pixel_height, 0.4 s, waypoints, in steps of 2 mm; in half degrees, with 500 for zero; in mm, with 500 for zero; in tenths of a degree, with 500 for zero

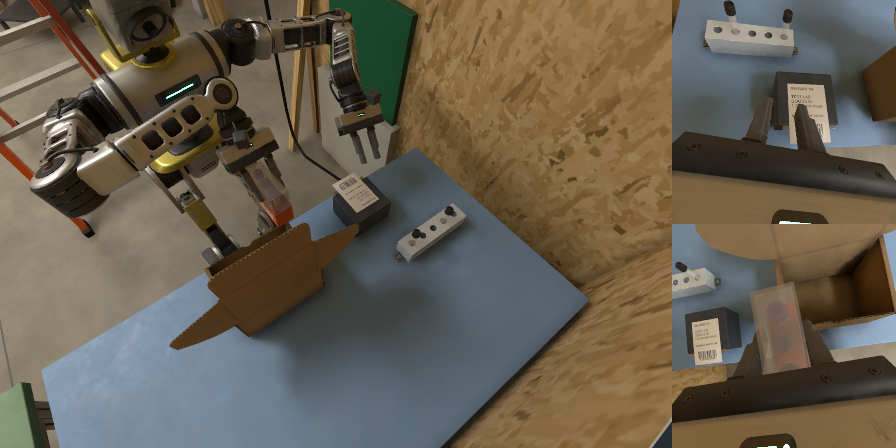R -147 574 419, 36 82 -45, -78 0 -62, 44. L 85 649 580, 31 68 -66, -91 0 -42, 29. Base. Camera 1656, 0 86 50, 100 1 0

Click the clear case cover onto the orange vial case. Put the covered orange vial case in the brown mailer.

R269189541500500500490 L369156503 B504500495
